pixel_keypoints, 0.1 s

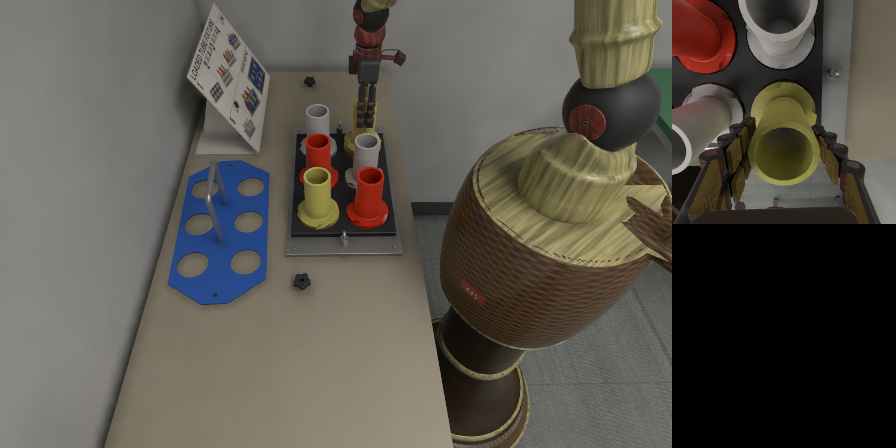R 78 -308 1216, -1 63 77, -2 -77 63, 64. Base. Camera 895, 1 -64 -77

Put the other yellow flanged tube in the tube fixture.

R530278504528348506526324502
